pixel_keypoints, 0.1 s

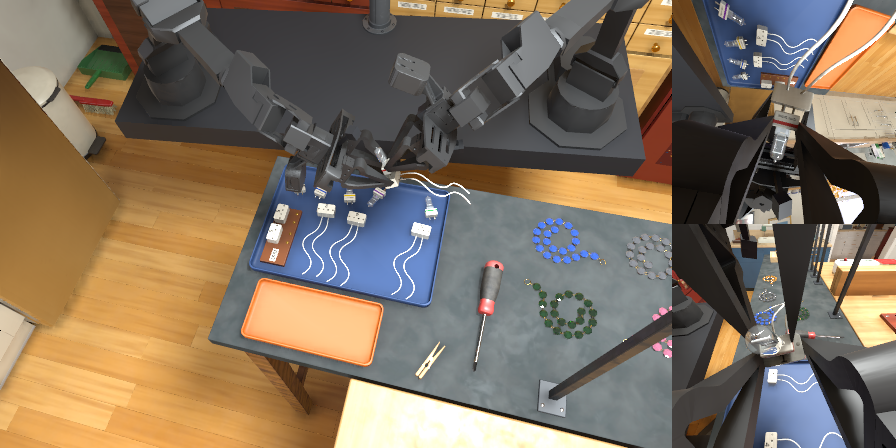R 79 -78 798, 87 42 24, -17 74 -65, 34. L 84 -98 776, -64 41 65, -22 72 -66, 22. Camera 1746, -7 -48 -87

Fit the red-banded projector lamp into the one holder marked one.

R482373500550411496548439504 L615341500553413505555393496
